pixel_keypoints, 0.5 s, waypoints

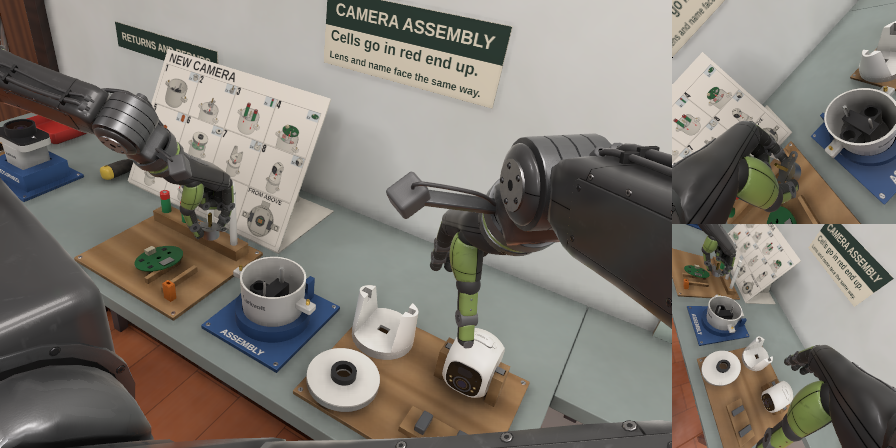R 124 75 571, -7 83 55, -4 -55 83, 96, tips 15 -12 123, 21 106 124, 4 106 125, -13 107 122, -28 104 102. L -202 4 862, -8 83 55, -73 32 -60, 12, tips 15 -28 124, 15 -65 125, 6 -45 63, -10 -42 56, -22 -42 51. Base. Camera 608, 7 -83 -55

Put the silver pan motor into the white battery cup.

R639459500 L393407460390509476402511453t501488497i501511497m500500500r500500500l500500500 B500500500
